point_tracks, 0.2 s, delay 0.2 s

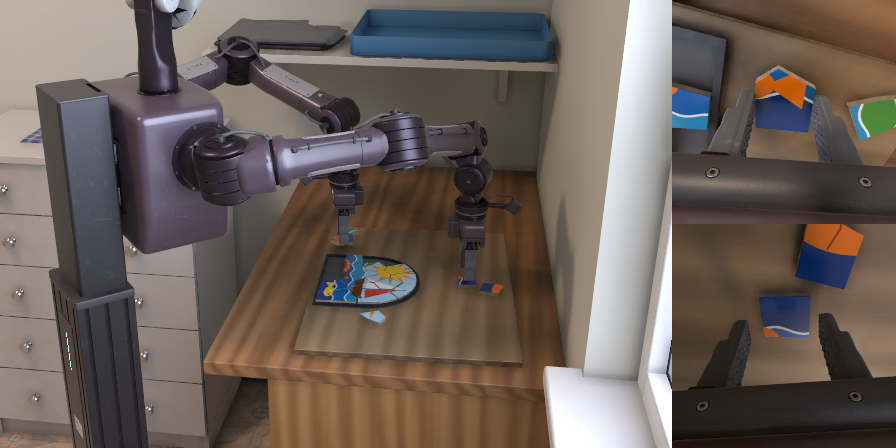R 277 93 1895, 0 92 40, 1 40 -92, 51. L 17 24 2063, 0 92 39, -5 -39 92, 42. Base. Camera 883, 0 -92 -39
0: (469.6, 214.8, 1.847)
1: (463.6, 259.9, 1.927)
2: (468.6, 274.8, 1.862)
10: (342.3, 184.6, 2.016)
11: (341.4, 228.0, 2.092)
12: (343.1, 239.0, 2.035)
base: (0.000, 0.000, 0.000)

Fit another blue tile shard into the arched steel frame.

0: (469.6, 214.8, 1.847)
1: (463.6, 259.9, 1.927)
2: (468.6, 274.9, 1.862)
10: (340.9, 183.9, 1.985)
11: (346.3, 229.7, 2.052)
12: (335.4, 237.6, 2.012)
